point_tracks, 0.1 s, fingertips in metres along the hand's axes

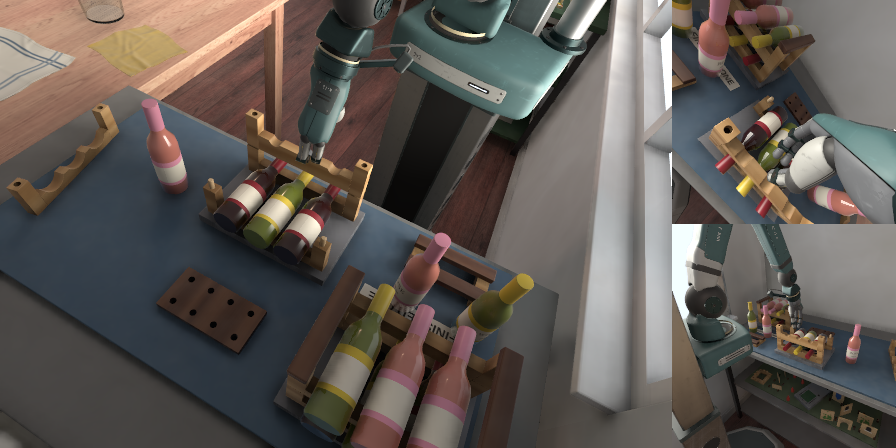R -32 -130 634, -14 26 95, -42 85 -30, 15, tips 15 32 125, 24 62 125, 7 62 125. Base. Camera 1427, 13 -58 -81
0: (324.4, 106.1, 0.519)
1: (320.7, 137.7, 0.639)
2: (311.6, 154.2, 0.629)
3 thumb: (0.015, 0.032, 0.125)
4 index: (0.024, 0.062, 0.125)
5 middle: (0.007, 0.062, 0.125)
base: (0.000, 0.000, 0.000)

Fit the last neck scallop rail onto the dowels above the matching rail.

0: (302.9, 97.5, 0.532)
1: (310.0, 138.4, 0.649)
2: (296.6, 151.7, 0.638)
5 middle: (0.006, 0.062, 0.125)
